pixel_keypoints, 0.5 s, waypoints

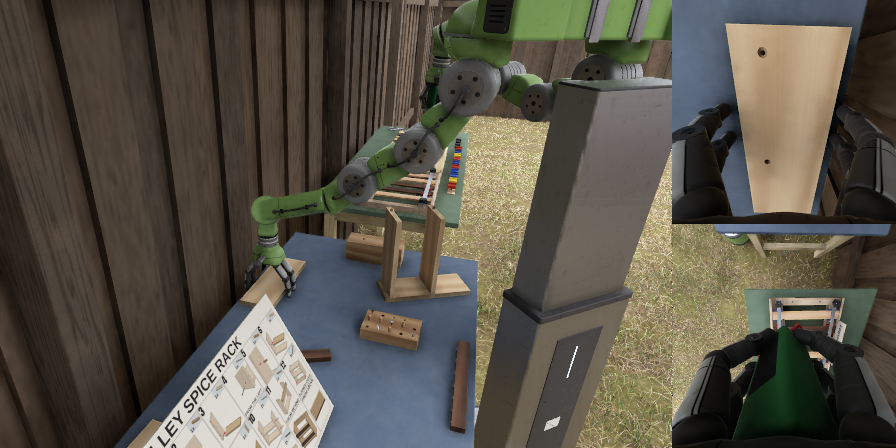R 354 -418 1652, -7 88 47, -96 -18 20, 18, tips 20 -16 145, 18 18 145, -18 18 145, -18 -18 145. L -200 190 1380, -2 90 43, -95 -15 26, 117, tips 19 67 147, 18 -67 146, -18 -66 147, -18 66 147. Base. Camera 790, 3 -90 -43

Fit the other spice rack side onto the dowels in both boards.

R601276500599328501592327499t499529484i499458472m499459475r499541475 L432540500418586497451596503t500487500i500516500m500516500r500484500 B500500500
